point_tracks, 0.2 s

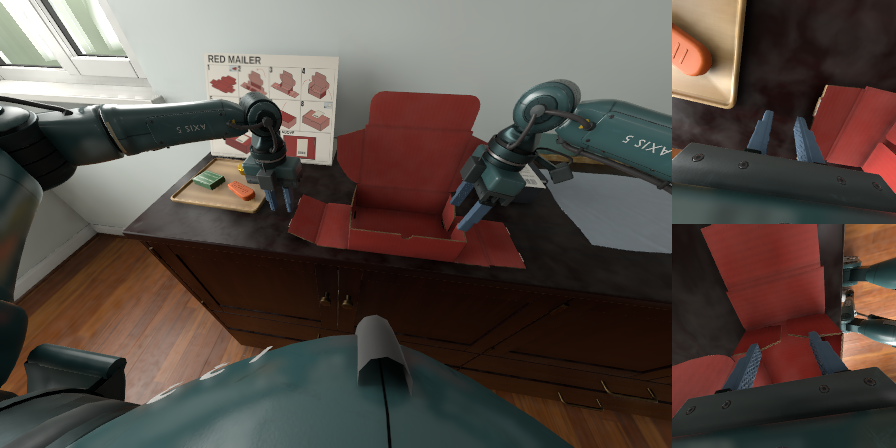R 259 -25 464, -16 66 73, -16 71 -68, 66. L -131 -46 541, 1 70 71, 99 11 -12, 30. Base. Head 9 46. Camera 392, 0 -70 -72
0: (500.4, 160.6, 0.376)
1: (455.8, 197.7, 0.493)
2: (464.9, 225.9, 0.434)
10: (270.2, 159.3, 0.456)
11: (290.9, 205.2, 0.538)
12: (271.1, 203.1, 0.544)
base: (0.000, 0.000, 0.000)
head: (0.150, 0.801)

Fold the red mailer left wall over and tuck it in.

0: (497.7, 165.0, 0.383)
1: (454.7, 200.9, 0.500)
2: (463.7, 229.1, 0.440)
10: (274.1, 161.7, 0.459)
11: (294.1, 206.8, 0.542)
12: (274.4, 204.7, 0.548)
head: (0.153, 0.800)
